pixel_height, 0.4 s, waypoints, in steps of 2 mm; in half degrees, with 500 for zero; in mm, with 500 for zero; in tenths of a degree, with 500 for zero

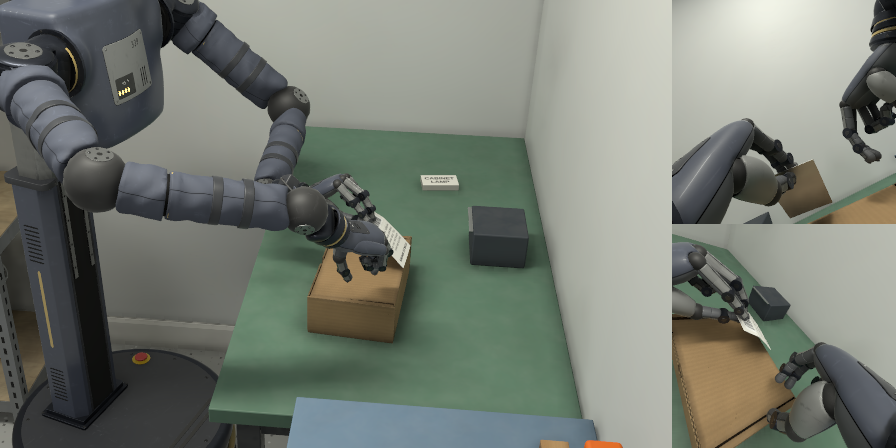R 57 847 1292, 4 98 21, 88 -13 45, 32, tips 15 23 124, 24 70 126, 6 71 125, -10 40 66, -21 39 60. L 71 820 1425, 80 40 -45, -42 91 7, 0, tips 15 -39 124, 24 -49 125, 7 -50 125, -10 -43 56, -22 -41 50. Base. Camera 1785, 1 50 86, 100 -2 0

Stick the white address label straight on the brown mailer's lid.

R372263470493471491500t500500500i500500500m500500500r500500500l500500500 L351223482500501498500t500487496i498507497m498507496r500500500l500500500 B500500500
